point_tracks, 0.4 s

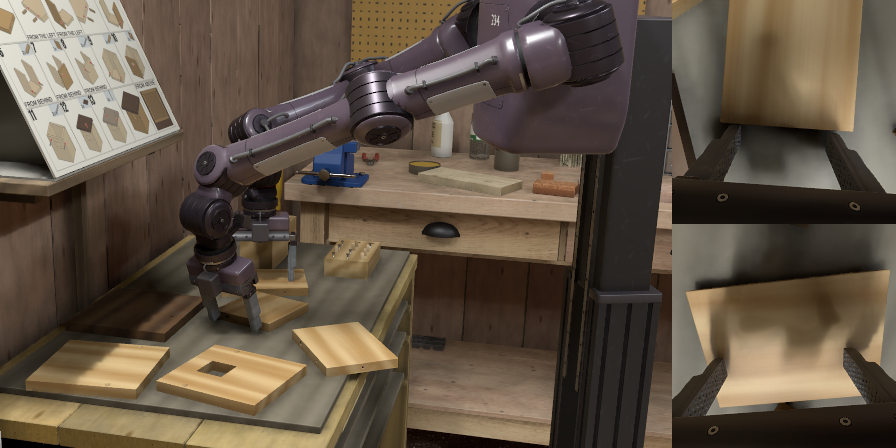R -148 98 1768, -2 97 24, 99 0 11, 110. L -175 161 1569, 16 84 51, 85 15 -51, 80. Base. Camera 595, 2 -97 -26
0: (258.9, 213.6, 1.739)
1: (224.9, 274.0, 1.761)
2: (292.0, 273.5, 1.775)
10: (217.7, 259.3, 1.508)
11: (256.8, 322.7, 1.544)
12: (210.8, 310.9, 1.595)
base: (0.000, 0.000, 0.000)

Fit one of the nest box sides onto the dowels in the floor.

0: (261.8, 218.2, 1.745)
1: (228.1, 278.3, 1.769)
2: (295.2, 278.3, 1.778)
10: (216.9, 259.7, 1.508)
11: (256.2, 323.0, 1.544)
12: (210.2, 311.3, 1.595)
